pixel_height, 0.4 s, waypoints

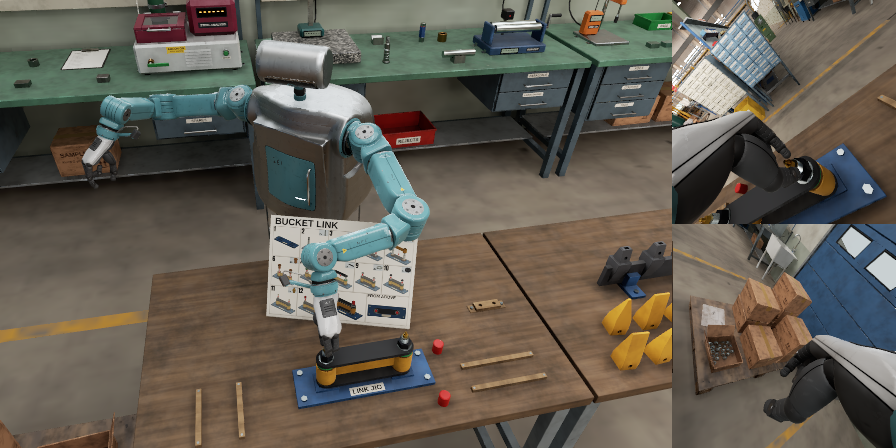R -703 846 1272, 0 100 0, -66 0 -75, 26, tips 15 19 124, 15 75 125, 6 44 74. L -9 958 740, -1 100 0, -33 0 94, 8, tips 15 -30 124, 15 -63 126, 7 -42 73. Base. Camera 1118, 1 62 79, 100 -2 0

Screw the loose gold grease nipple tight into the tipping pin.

R103180272500500500501t500500500i500500500m500500499 L325346159501408500495t500496500i501505500m500499501 B500500500
